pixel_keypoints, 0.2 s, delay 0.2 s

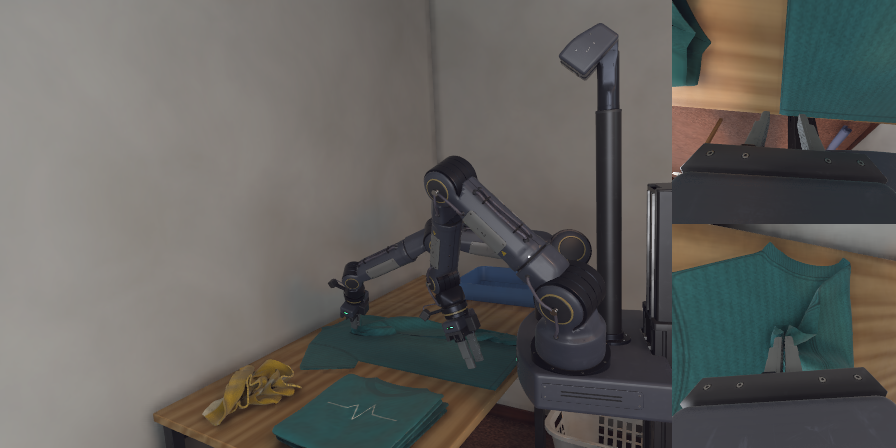R 66 338 1777, 5 80 60, 52 -53 66, 3. L 356 350 1352, 35 93 -7, 59 -17 79, 40. Base. Camera 1404, -8 -99 -15

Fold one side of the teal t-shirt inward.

R515616495518652502519648497 B500500500
